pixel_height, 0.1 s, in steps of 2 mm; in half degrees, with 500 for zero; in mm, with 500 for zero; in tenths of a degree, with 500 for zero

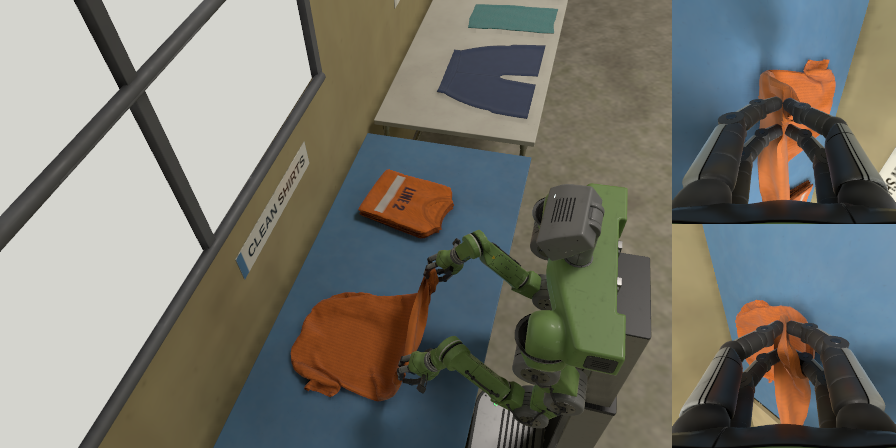R 115 1668 1152, -55 82 17, 77 58 -26, 0, tips 19 -7 147, 18 9 148, -18 8 148, -18 -7 147. L -7 1666 780, -55 82 18, -77 -58 26, 0, tips 17 6 147, 18 -10 148, -18 -8 147, -18 8 148. Base. Camera 2710, -10 76 64, 99 13 0

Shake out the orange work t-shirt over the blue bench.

R438278507499500495500t499536474i500451460m500452459r500547460 L412378508499500494500t501465474i500549459m500548460r500450457 B500500500
